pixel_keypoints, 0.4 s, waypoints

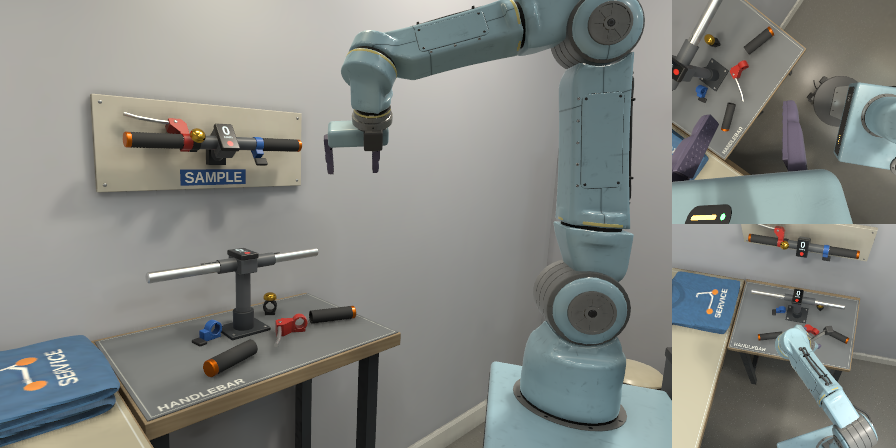R 68 -110 823, 5 74 68, 100 -3 -5, 72. Base. Camera 410, 2 -99 -16

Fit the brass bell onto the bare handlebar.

R509409646479479612510477646 B500500500
